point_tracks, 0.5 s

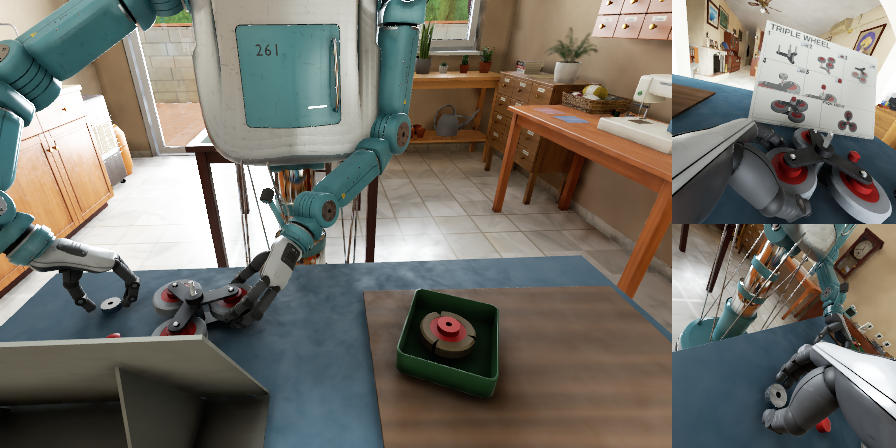R -398 134 632, 1 88 48, 94 -17 29, 41, tips 15 19 124, 24 75 125, 7 75 125. L -174 129 618, -79 60 10, -25 -47 84, 72, tips 14 -5 124, 24 -91 126, 6 -92 125. Base. Camera 437, -1 -88 -48
0: (83.5, 241.5, 0.575)
1: (87.3, 303.9, 0.624)
2: (126.6, 295.8, 0.641)
3: (0.015, 0.019, 0.124)
4: (0.024, 0.075, 0.125)
5: (0.007, 0.075, 0.125)
10: (287.8, 256.8, 0.606)
11: (232.9, 282.1, 0.657)
12: (233.7, 317.1, 0.580)
13: (0.014, -0.005, 0.124)
14: (0.024, -0.091, 0.126)
15: (0.006, -0.092, 0.125)
base: (0.000, 0.000, 0.000)

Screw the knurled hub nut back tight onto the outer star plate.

0: (84.1, 242.5, 0.576)
1: (88.7, 304.6, 0.625)
2: (126.0, 296.9, 0.642)
3: (0.015, 0.021, 0.124)
4: (0.024, 0.072, 0.125)
5: (0.007, 0.072, 0.125)
10: (287.8, 256.7, 0.606)
11: (232.9, 284.5, 0.650)
12: (233.7, 313.7, 0.586)
13: (0.018, -0.036, 0.120)
14: (0.023, -0.077, 0.126)
15: (0.006, -0.077, 0.124)
